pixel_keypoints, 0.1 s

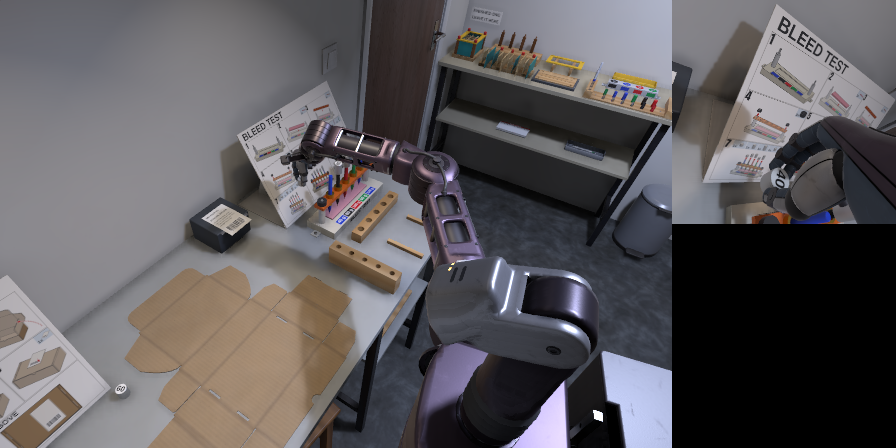R -90 -118 1071, -3 73 68, -36 -65 68, 14, tips 13 26 105, 21 52 105, 5 53 105, -8 35 47, -18 35 43. Base. Camera 843, 3 -73 -69

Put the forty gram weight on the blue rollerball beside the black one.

R482351506483415511480409501t502513496i499494498m500494498r500500500l500500500 B500500500
